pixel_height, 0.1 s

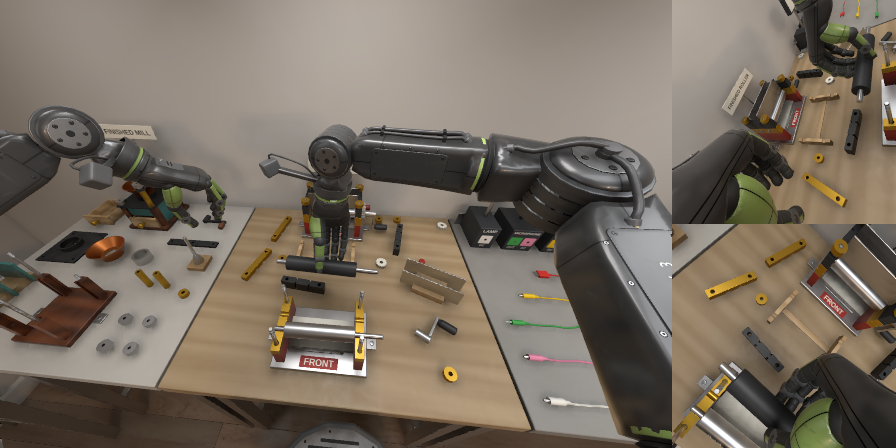R -32 372 293, -5 78 -62, -4 62 78, 24, tips 16 27 124, 21 66 126, 4 65 125, -13 62 122, -28 61 110. L -273 317 368, 0 100 0, -81 0 -58, 29, tips 15 -25 125, 21 -69 126, 5 -69 125, -12 -70 121, -27 -71 110. Base. Camera 551, 0 67 74, 100 0 0

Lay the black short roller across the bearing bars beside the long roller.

R318280172482501501485t500526491i499482494m500493497r501495498l500500500 L204217233500500500499t500500500i500499500m500500500l500500500 B500500500
